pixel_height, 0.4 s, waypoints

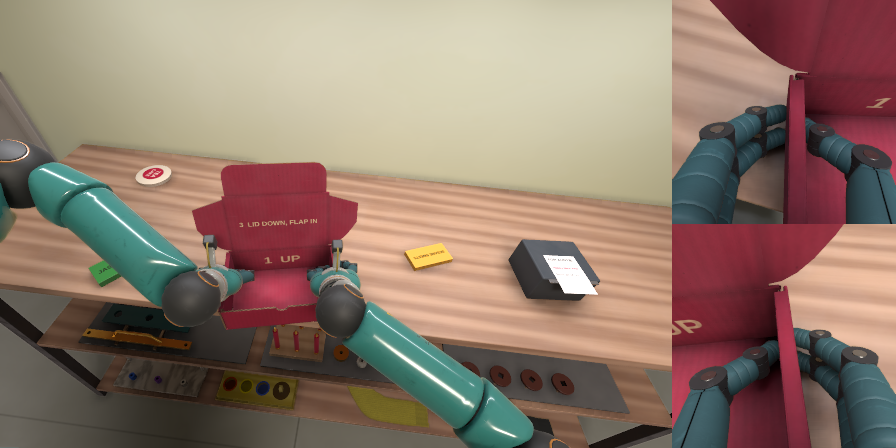R 22 551 423, -3 62 78, 100 -2 6, 4, tips 0 -10 145, 12 11 146, -12 11 146. L -192 549 400, -9 71 70, 99 1 12, 4, tips 0 17 144, 12 -4 145, -12 -4 145. Base. Camera 578, 4 70 71, 100 -6 0

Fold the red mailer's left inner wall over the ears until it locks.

R335260033496508502496t500504499i500491496m500492497 L236256029501513502496t500500500i500505497m500505497 B500500500
